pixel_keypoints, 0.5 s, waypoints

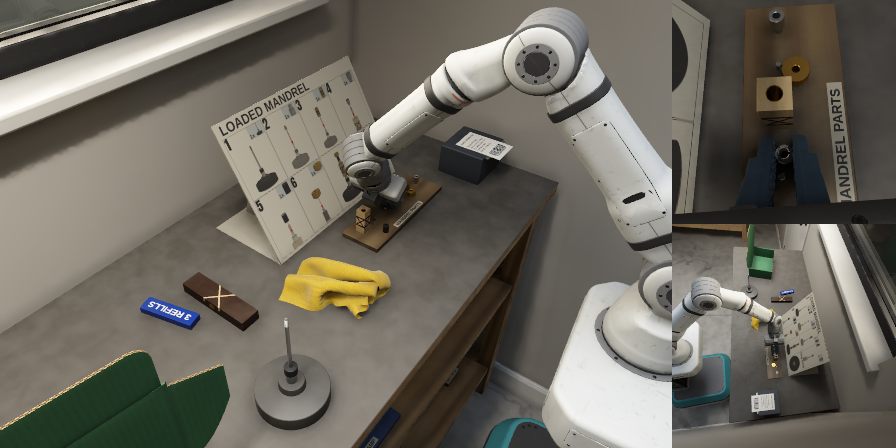R 121 -50 1197, 32 34 88, 82 36 -44, 13. Camera 752, 0 -77 -63

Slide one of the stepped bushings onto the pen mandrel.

R540411429544453432552456439
